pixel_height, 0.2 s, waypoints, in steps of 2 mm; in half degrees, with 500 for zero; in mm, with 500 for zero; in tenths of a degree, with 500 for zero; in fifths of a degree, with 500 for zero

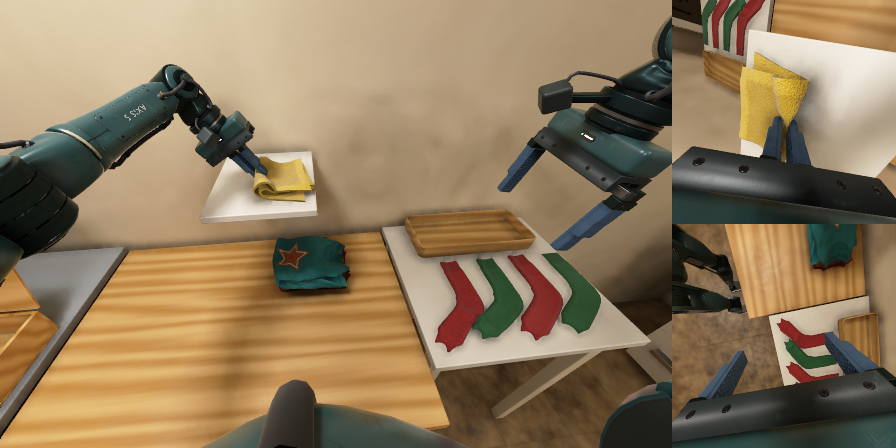R 278 218 289, -21 97 7, -14 -10 99, 108. L -173 285 521, 53 84 13, -84 54 -9, 8. Base. Head -8 40. Camera 1434, 0 64 76, 100 0 0

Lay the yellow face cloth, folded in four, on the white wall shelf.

R533209608 L251173573500500499497 B500500500 E500501
